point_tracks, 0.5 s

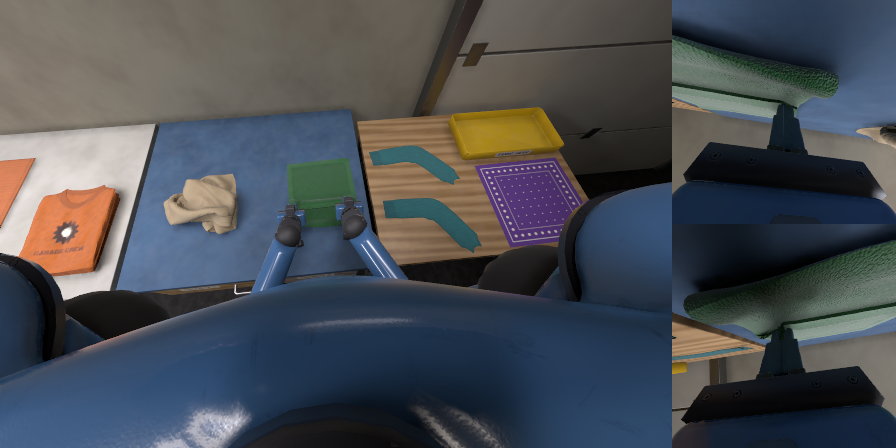R 39 -92 889, -9 -45 89, -99 10 -5, 4. L -163 -63 879, -8 -45 89, -99 10 -4, 0. Base. Head -6 67. Camera 1620, 0 -39 -92
0: (349.1, 212.4, 0.783)
1: (347.8, 199.6, 0.890)
2: (341.7, 200.2, 0.888)
10: (290.5, 220.4, 0.772)
11: (290.9, 207.2, 0.878)
12: (296.0, 206.7, 0.879)
base: (0.000, 0.000, 0.000)
head: (-0.106, 1.174)

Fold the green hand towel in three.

0: (349.1, 212.4, 0.783)
1: (347.3, 199.7, 0.890)
2: (342.3, 200.2, 0.889)
10: (291.9, 219.1, 0.767)
11: (286.8, 206.4, 0.872)
12: (302.2, 205.0, 0.875)
